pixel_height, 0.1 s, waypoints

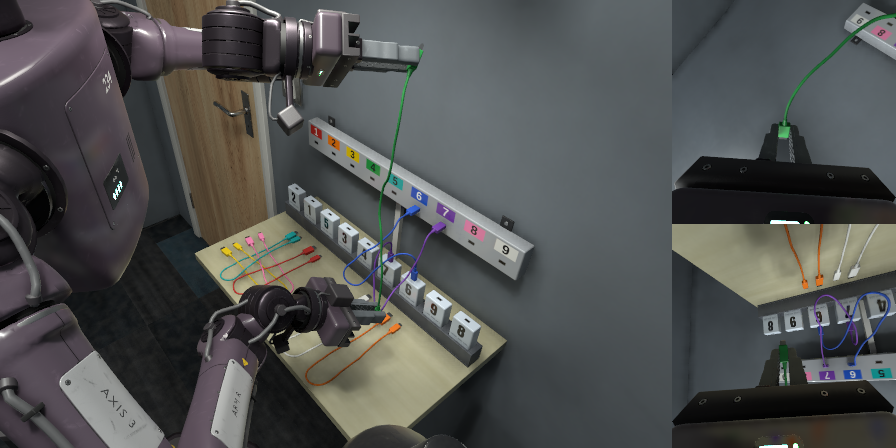R 66 631 530, 81 47 36, -39 -2 92, 11. L 86 213 579, 98 14 17, -22 64 74, 15. Base. Camera 796, 0 63 77, 100 0 0

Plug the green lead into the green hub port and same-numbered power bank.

R373311165500500500489 L403058583500500501486 B497503518
